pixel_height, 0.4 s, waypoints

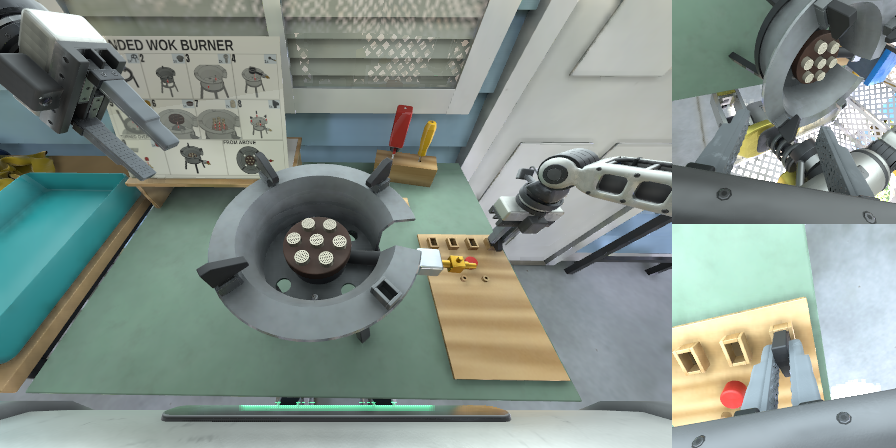R 401 457 314, -1 100 0, 100 1 -1, 11. L -225 164 234, 59 74 -33, 78 -63 0, 62. Base. Head 0 52. Camera 497, 0 79 62, 100 0 0

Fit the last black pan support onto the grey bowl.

R516211150500445499489 L150154333 B500500500 E501499
